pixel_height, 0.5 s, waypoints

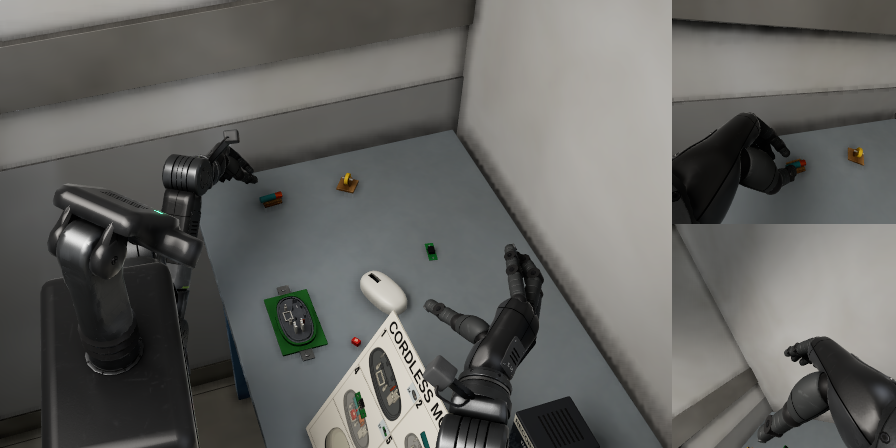R 165 792 673, -29 20 94, 84 -42 35, 96, tips 15 -12 123, 21 106 124, 4 106 125, -13 107 122, -28 104 102. L -179 1170 1282, 61 75 25, 36 2 -93, 5, tips 15 -33 124, 15 -61 126, 6 -44 74, -10 -40 66, -21 -39 59. Base. Camera 1300, 0 72 70, 100 0 0

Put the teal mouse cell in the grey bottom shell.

R472281508500500500500 L237187074495494508499t500500500i500500500m500500500l500500500 B500500500
